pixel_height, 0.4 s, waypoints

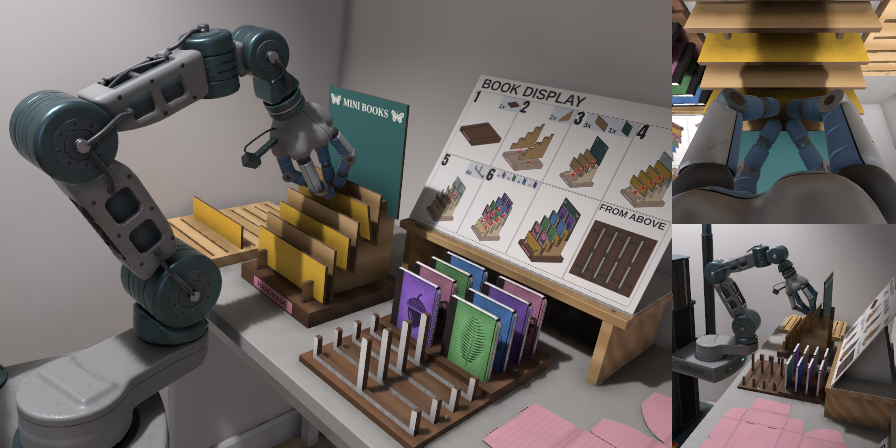R 11 292 943, 45 82 36, 1 -41 91, 18, tips 0 -20 156, 17 0 155, 0 17 155, -17 0 155. Base. Camera 492, 3 36 93, 100 -8 0

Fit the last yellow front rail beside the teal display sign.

R328182200500500500496t500504502i499500502m500498503r501500503 B500500500
